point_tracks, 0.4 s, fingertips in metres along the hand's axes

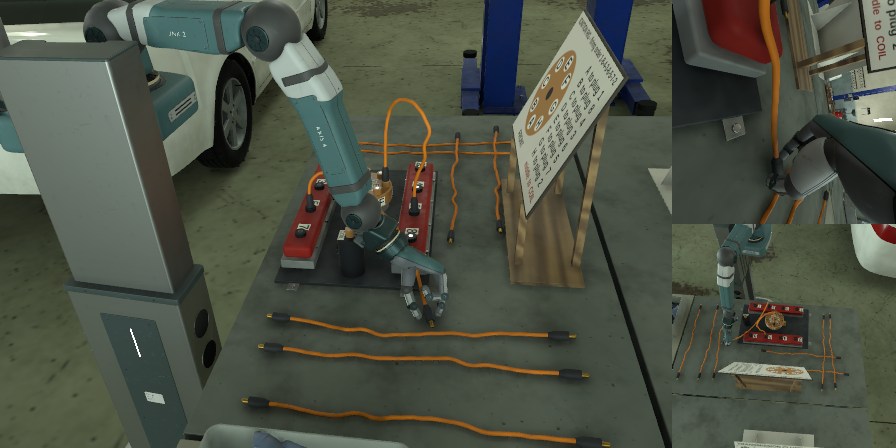R 178 169 1167, 10 99 6, 98 -11 14, 13, tips 15 27 124, 16 67 126, 6 43 72. Base. Camera 1660, -7 -83 -55
0: (420.9, 248.9, 1.159)
1: (418.5, 311.4, 1.164)
2: (435.1, 309.1, 1.169)
3 thumb: (0.015, 0.027, 0.124)
4 index: (0.016, 0.067, 0.126)
5 middle: (0.006, 0.043, 0.072)
base: (0.000, 0.000, 0.000)

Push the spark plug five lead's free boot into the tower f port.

0: (421.0, 249.7, 1.160)
1: (420.1, 311.9, 1.166)
2: (433.5, 310.1, 1.170)
3 thumb: (0.015, 0.031, 0.124)
4 index: (0.016, 0.061, 0.126)
5 middle: (0.006, 0.043, 0.074)
